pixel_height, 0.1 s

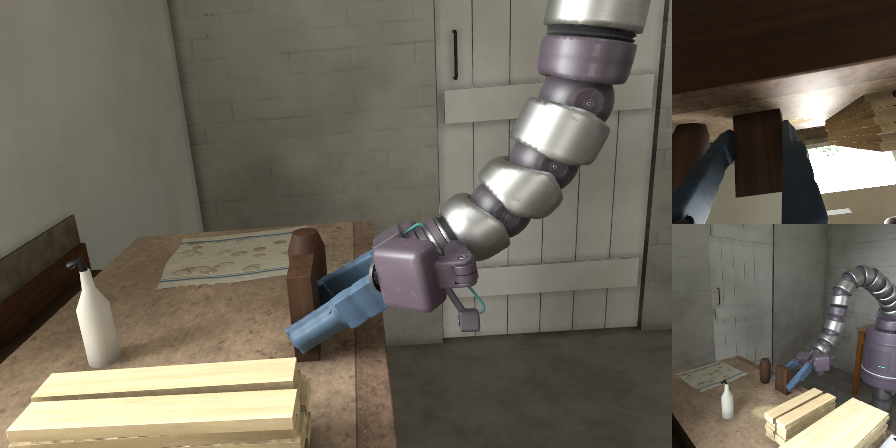R -68 329 616, -86 51 2, -2 0 -100, 78. Camera 367, -2 30 95, 100 8 0

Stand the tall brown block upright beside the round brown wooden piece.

R302335036500500499490
